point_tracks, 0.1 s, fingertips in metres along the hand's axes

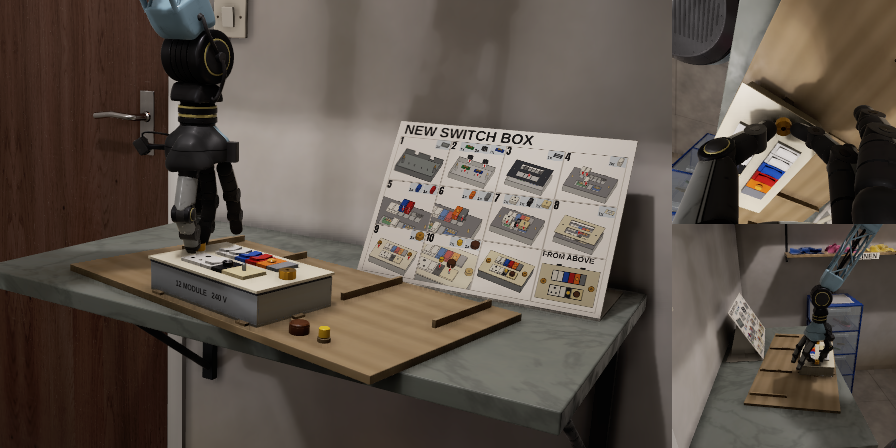R -218 18 1273, -4 97 22, 21 -21 95, 17, tips 0 -22 175, 30 99 175, 0 19 178, -30 97 175. Camera 374, 4 -98 -20
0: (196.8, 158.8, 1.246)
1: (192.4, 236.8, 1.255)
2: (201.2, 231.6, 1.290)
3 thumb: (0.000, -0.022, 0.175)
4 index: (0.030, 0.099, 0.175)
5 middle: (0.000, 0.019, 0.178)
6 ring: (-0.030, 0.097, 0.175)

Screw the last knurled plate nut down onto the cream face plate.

0: (195.9, 158.2, 1.246)
1: (191.9, 234.9, 1.264)
2: (202.8, 232.5, 1.281)
3 thumb: (0.000, -0.012, 0.171)
5 middle: (0.000, 0.003, 0.171)
6 ring: (-0.030, 0.094, 0.176)
